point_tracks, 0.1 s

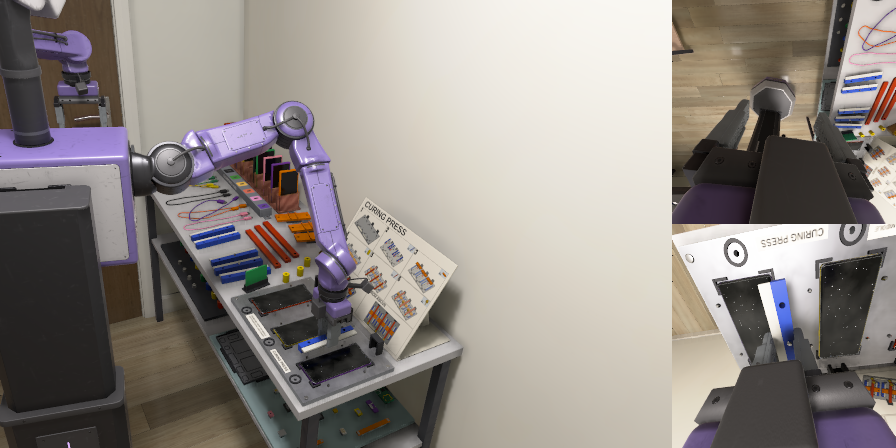R -19 271 1320, -9 88 47, -54 -44 72, 28. L -690 -264 1503, -9 87 48, 94 -8 32, 94. Base. Camera 923, 9 -87 -48
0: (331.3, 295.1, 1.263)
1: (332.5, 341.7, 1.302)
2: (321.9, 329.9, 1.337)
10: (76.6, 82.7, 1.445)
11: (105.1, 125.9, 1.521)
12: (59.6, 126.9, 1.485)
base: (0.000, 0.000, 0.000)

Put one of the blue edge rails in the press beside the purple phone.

0: (331.1, 297.9, 1.267)
1: (328.8, 340.8, 1.316)
2: (324.4, 335.6, 1.331)
10: (76.7, 82.7, 1.445)
11: (105.2, 125.9, 1.521)
12: (59.8, 127.0, 1.485)
